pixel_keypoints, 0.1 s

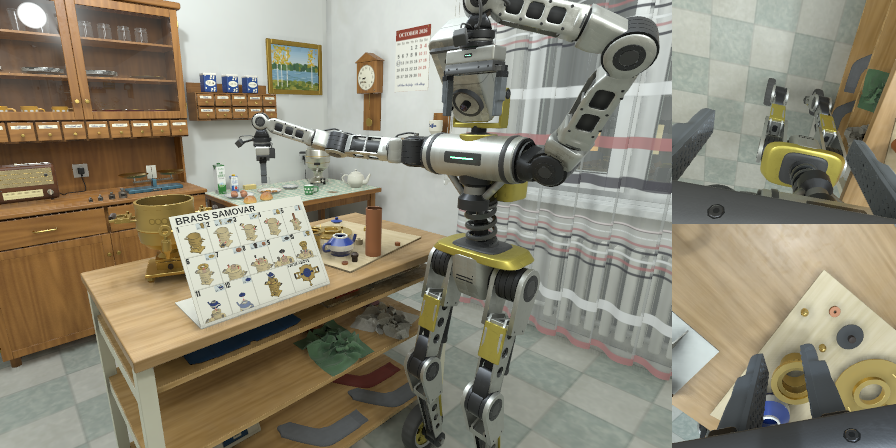R -269 -168 1485, 1 96 26, -18 -26 95, 28. L 287 -242 846, 1 96 27, -62 -21 76, 110. Base. Camera 524, -1 -96 -27

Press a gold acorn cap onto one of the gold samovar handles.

R428393509430443509430439509 L638239500
